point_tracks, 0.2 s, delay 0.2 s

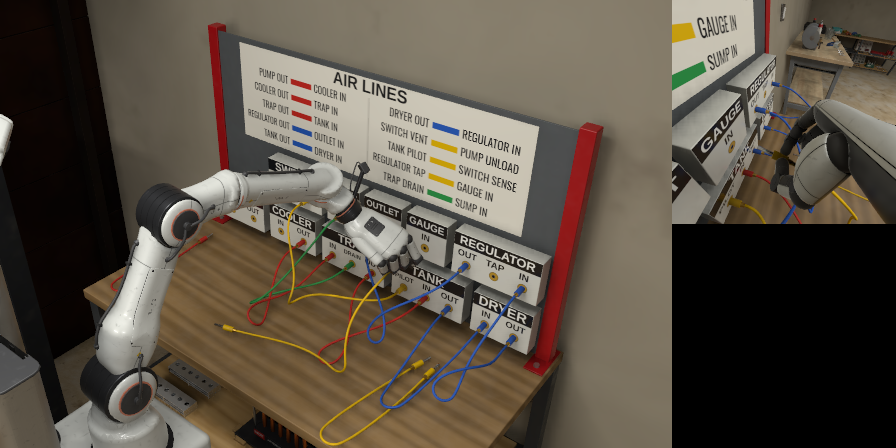R 159 94 1782, 30 58 75, 73 36 -58, 0, tips 26 52 155, 27 80 157, 9 64 89, -14 62 79, -31 59 72. Base. Camera 1251, 0 -85 -53
0: (387.9, 233.4, 1.692)
1: (396.9, 259.9, 1.788)
2: (403.3, 263.1, 1.777)
3: (0.026, 0.052, 0.155)
4: (0.027, 0.080, 0.157)
5: (0.009, 0.064, 0.089)
6: (-0.014, 0.062, 0.079)
7: (-0.031, 0.059, 0.072)
base: (0.000, 0.000, 0.000)

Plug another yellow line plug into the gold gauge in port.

0: (397.7, 234.4, 1.724)
1: (406.7, 259.6, 1.821)
2: (413.1, 262.7, 1.810)
3: (0.028, 0.067, 0.147)
4: (0.029, 0.066, 0.149)
6: (-0.015, 0.061, 0.079)
7: (-0.030, 0.059, 0.073)
